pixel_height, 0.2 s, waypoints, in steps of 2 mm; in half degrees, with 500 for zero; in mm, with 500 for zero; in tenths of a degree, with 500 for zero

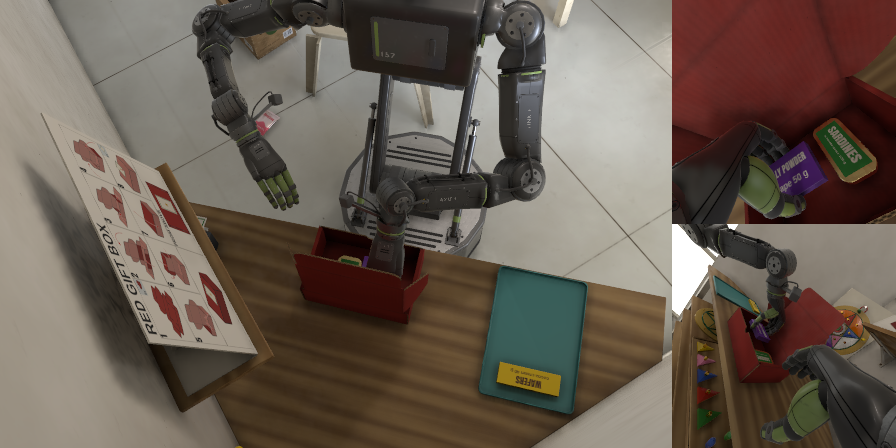R -249 1338 683, 15 91 -38, 56 -39 -73, 79, tips 15 0 125, 21 94 125, 4 94 126, -12 95 121, -28 95 107. L -34 1398 492, 1 100 0, 27 0 96, 54, tips 15 -4 124, 21 -73 125, 4 -73 125, -13 -73 122, -28 -90 109. Base. Camera 2315, -9 91 40, 100 9 0

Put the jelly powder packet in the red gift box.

R282190489500500500499t500500500i500500500m500499500r500500500l500500500 L378280444499500501485t500492500i500506499m500501500r500500500l500500500 B500500500
